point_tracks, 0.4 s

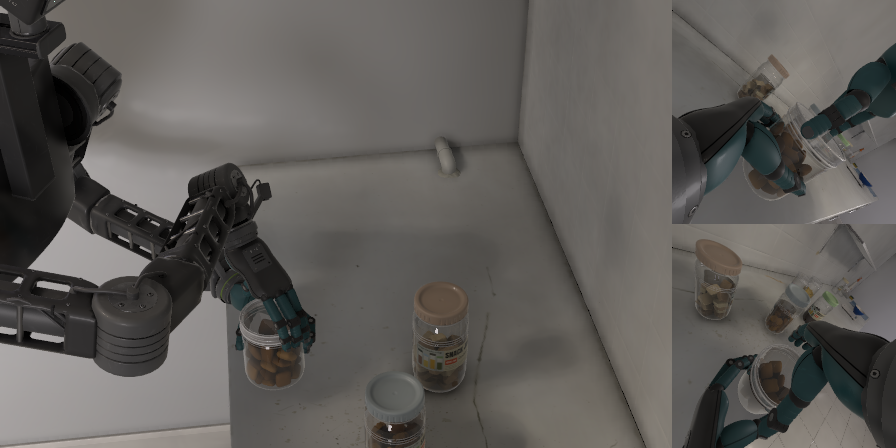R -99 147 1749, 2 79 61, 62 47 -63, 96, tips 15 -25 116, 21 119 116, 5 119 118, -13 120 114. L -99 188 1789, 11 71 -70, -99 9 -7, 91, tips 15 9 124, 21 -97 125, 3 -97 125, -13 -96 122. Base. Camera 1349, -3 -79 -61
0: (268.4, 257.5, 1.675)
1: (251.6, 297.2, 1.785)
2: (294.5, 335.5, 1.712)
3: (0.015, -0.025, 0.116)
4: (0.021, 0.119, 0.116)
5: (0.005, 0.119, 0.118)
6: (-0.013, 0.120, 0.114)
10: (268.9, 283.9, 1.873)
11: (239.8, 342.5, 1.785)
12: (308.0, 336.1, 1.793)
13: (0.015, 0.009, 0.124)
14: (0.021, -0.097, 0.125)
15: (0.003, -0.097, 0.125)
16: (-0.013, -0.096, 0.122)
base: (0.000, 0.000, 0.000)

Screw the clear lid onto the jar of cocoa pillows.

0: (264.9, 256.2, 1.677)
1: (233.8, 311.1, 1.759)
2: (305.2, 318.6, 1.741)
3: (0.015, -0.026, 0.115)
10: (268.7, 284.0, 1.873)
11: (244.4, 342.1, 1.786)
12: (303.5, 336.5, 1.793)
13: (0.014, -0.034, 0.125)
14: (0.020, -0.071, 0.125)
15: (0.004, -0.082, 0.124)
16: (-0.012, -0.090, 0.122)
